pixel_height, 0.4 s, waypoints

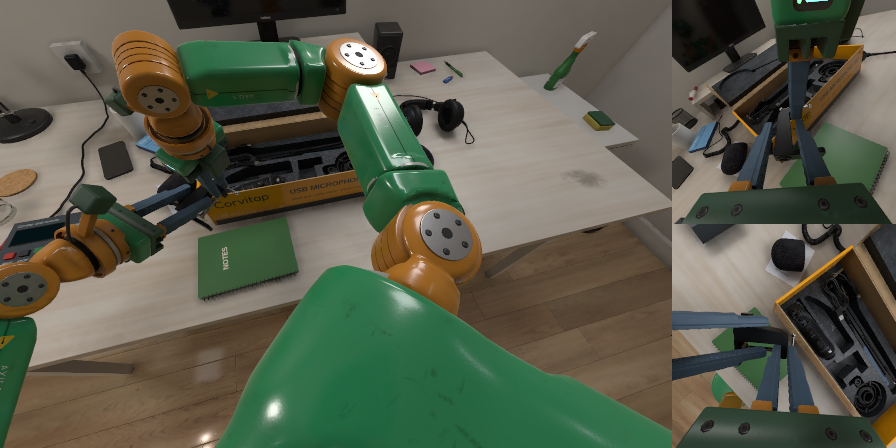R -212 336 291, -19 95 24, 47 -13 87, 9. L -247 336 266, 30 44 85, 86 26 -44, 32. Camera 517, 0 85 53, 100 0 0

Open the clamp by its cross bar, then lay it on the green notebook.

R217186182500500500491 L193196181500500500468
